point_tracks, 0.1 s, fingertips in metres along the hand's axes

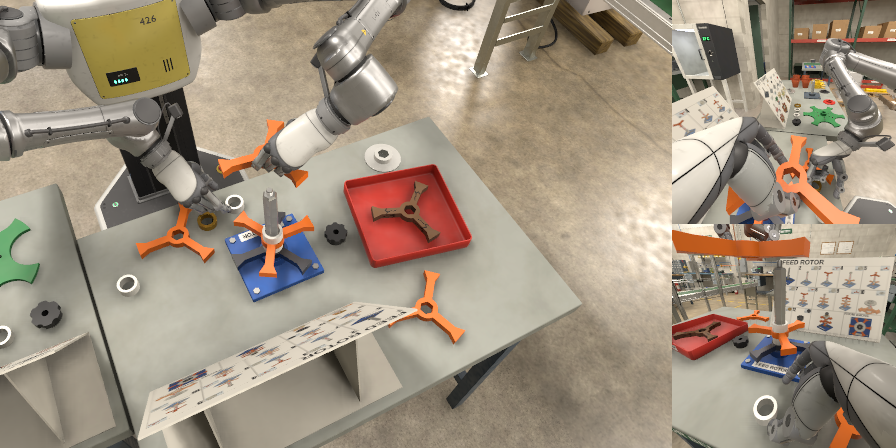R -250 -60 1152, 43 27 86, 46 75 -47, 34, tips 13 16 134, 17 86 135, 7 47 80, -11 43 71. L -124 -122 968, -48 17 86, 61 -64 47, 26, tips 13 -19 134, 16 -73 135, 7 -48 68, -11 -46 60. Base. Camera 997, 6 -56 -83
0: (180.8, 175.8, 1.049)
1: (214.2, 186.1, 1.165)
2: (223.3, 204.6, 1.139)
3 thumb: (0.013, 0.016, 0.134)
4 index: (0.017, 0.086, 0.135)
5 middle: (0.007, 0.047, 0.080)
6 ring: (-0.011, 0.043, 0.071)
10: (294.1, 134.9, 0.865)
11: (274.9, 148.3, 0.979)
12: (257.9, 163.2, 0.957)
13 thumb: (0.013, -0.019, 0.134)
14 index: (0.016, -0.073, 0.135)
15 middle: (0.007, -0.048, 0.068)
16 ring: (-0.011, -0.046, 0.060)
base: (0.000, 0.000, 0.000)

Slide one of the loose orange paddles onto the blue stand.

0: (180.6, 175.8, 1.048)
1: (214.1, 186.2, 1.164)
2: (223.1, 204.5, 1.139)
4 index: (0.017, 0.087, 0.135)
10: (299.7, 144.5, 0.831)
11: (274.4, 161.2, 0.940)
12: (263.1, 172.5, 0.924)
13 thumb: (0.014, -0.042, 0.129)
14 index: (0.019, -0.052, 0.129)
16 ring: (-0.011, -0.045, 0.061)
